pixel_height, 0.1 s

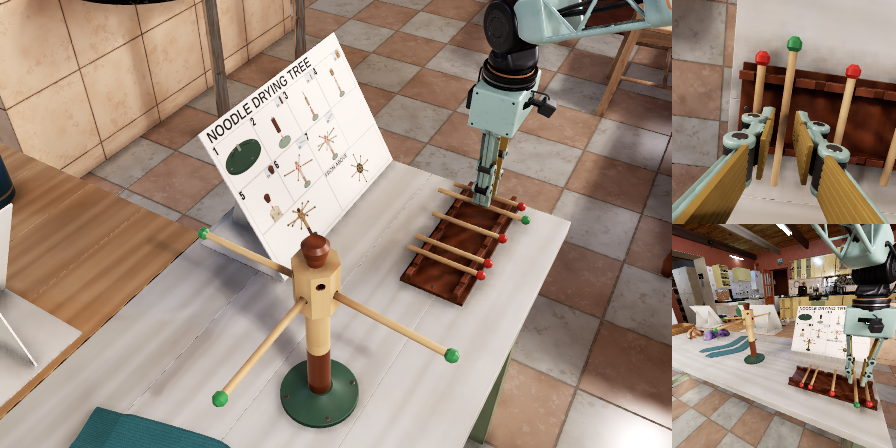R 289 789 965, 0 100 -1, -51 -1 -86, 23. Camera 856, 0 67 74, 100 0 0

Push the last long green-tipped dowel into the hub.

R483196049500500500500
